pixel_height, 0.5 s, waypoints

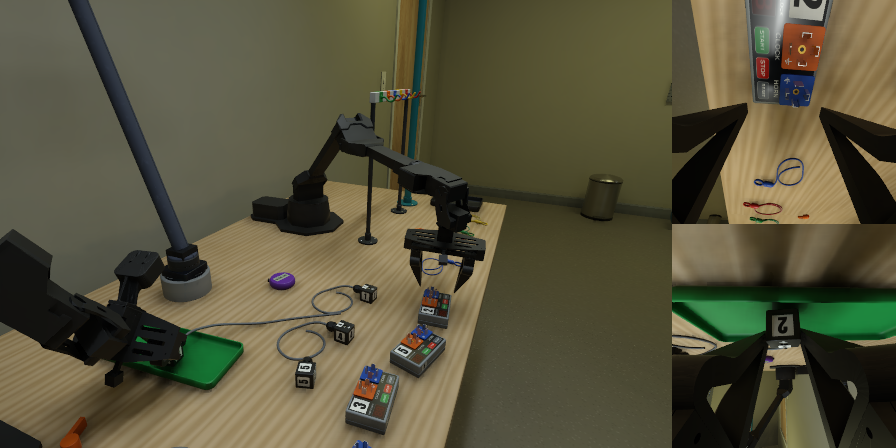R -261 398 487, 17 72 67, -97 1 23, 27. L 212 396 689, 0 99 11, -95 -3 31, 66. Camera 440, 0 36 93, 100 -1 0

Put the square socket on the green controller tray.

R169353029500502500518 L443246128497500498500
